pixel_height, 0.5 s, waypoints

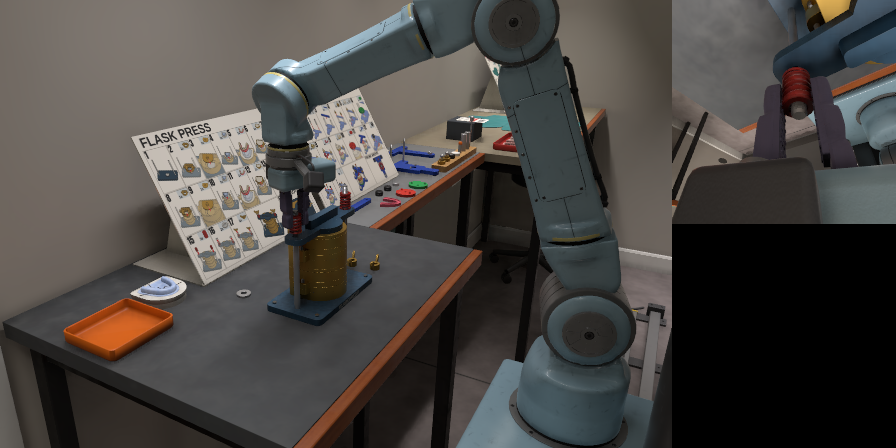R -71 310 845, 0 100 -1, 77 0 63, 18. Camera 483, 0 35 94, 100 0 0

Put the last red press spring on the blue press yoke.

R290225163500500500482
